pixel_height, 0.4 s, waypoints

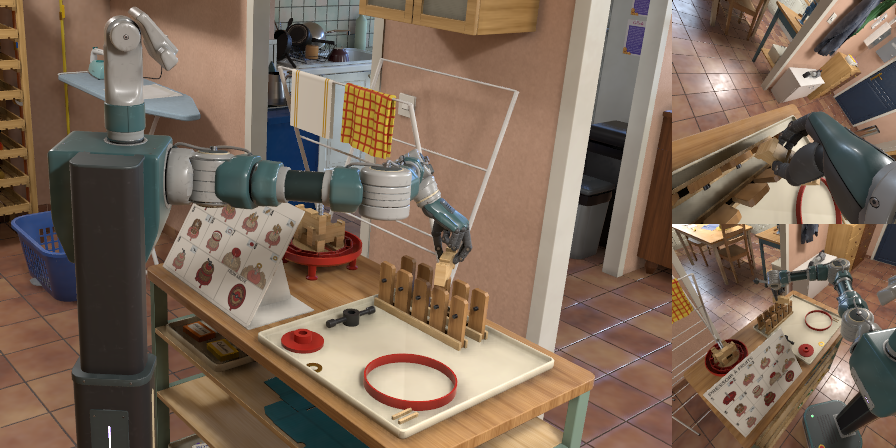R 297 715 1770, -1 100 -2, 95 0 -32, 19, tips 15 30 125, 24 64 125, 6 64 126, -10 43 56, -22 42 51. Base. Camera 903, 2 35 94, 100 -5 0

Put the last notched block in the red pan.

R408232189499460500485t502519494i499492497m500489496r500500500l500500500 B500500500
